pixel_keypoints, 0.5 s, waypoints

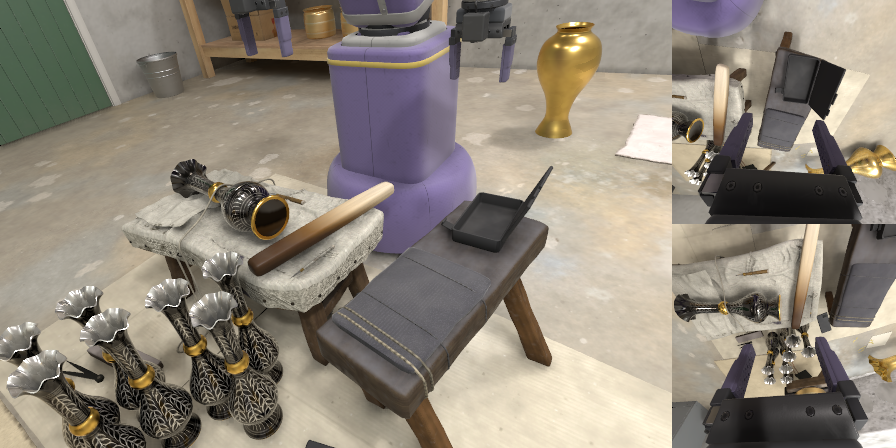R -106 -275 600, 13 81 57, 80 26 -55, 68. L 227 -241 613, 13 81 57, 80 26 -55, 68. Camera 699, -13 -81 -57

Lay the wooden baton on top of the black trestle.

R412119503 L648147502
